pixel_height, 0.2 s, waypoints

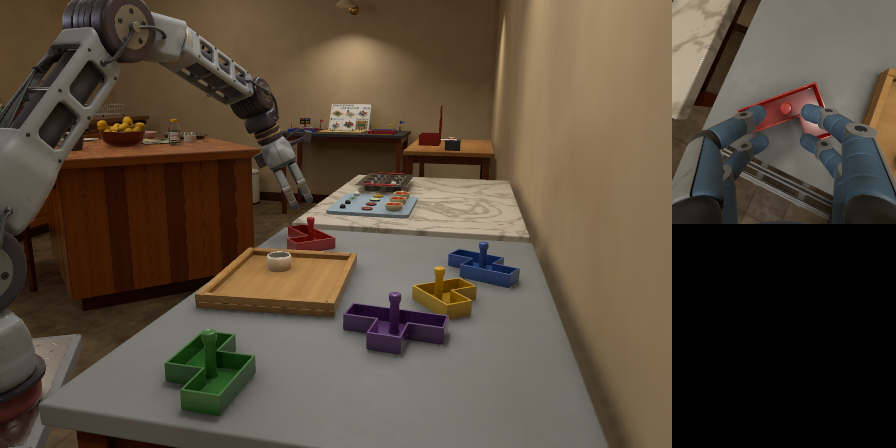R -86 245 1282, 40 91 12, 21 4 -98, 36, tips 18 -26 147, 18 26 147, -18 26 147, -18 -26 147. Camera 360, 0 23 97, 100 0 0

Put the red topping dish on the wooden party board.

R303199110497507497501t500500500i500500500m500500500r500500500
